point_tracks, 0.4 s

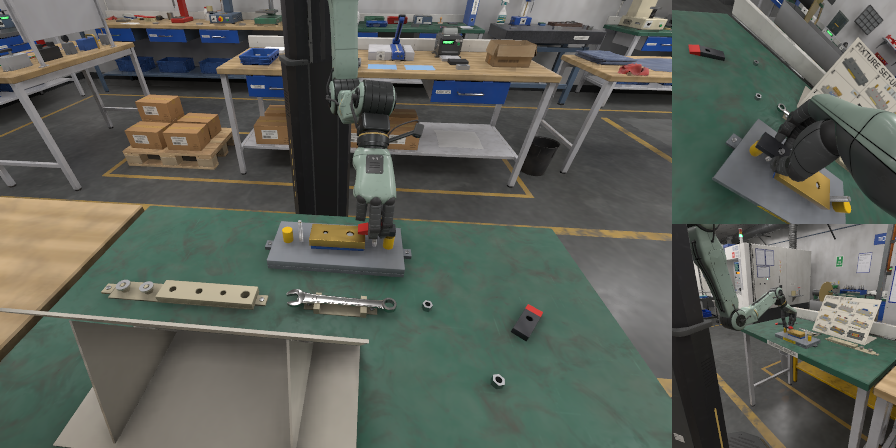R 89 4 686, -1 78 62, -5 62 -78, 23, tips 20 32 149, 31 75 150, 8 74 149, -13 52 67. Base. Camera 1367, 0 -78 -62
0: (381.7, 176.8, 0.611)
1: (375.5, 218.8, 0.703)
2: (376.5, 231.1, 0.669)
3: (0.020, 0.032, 0.149)
4: (0.031, 0.075, 0.150)
5: (0.008, 0.074, 0.149)
6: (-0.013, 0.052, 0.067)
base: (0.000, 0.000, 0.000)

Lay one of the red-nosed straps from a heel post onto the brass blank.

0: (381.2, 180.6, 0.617)
1: (375.3, 224.0, 0.703)
2: (375.9, 232.0, 0.681)
3: (0.021, 0.044, 0.146)
4: (0.030, 0.069, 0.149)
5: (0.008, 0.067, 0.147)
